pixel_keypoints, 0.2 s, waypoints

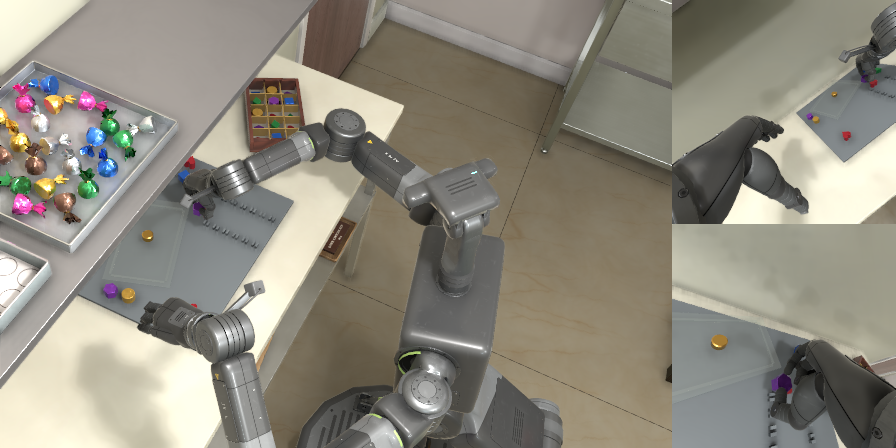R -320 -37 1800, -15 61 78, -62 -67 41, 11, tips 17 28 107, 18 65 108, 7 44 67, -10 41 59, -22 40 54. L -275 193 1386, -15 46 87, 81 57 -16, 96, tips 15 12 123, 21 -106 124, 4 -106 125, -13 -107 122, -28 -104 102. Base. Camera 1495, 13 -62 -77

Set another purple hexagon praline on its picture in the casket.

R375399521377455521371444520t500502498i501496498m500500501r500500501l500500500 L345621500372687500322631500 B500500500
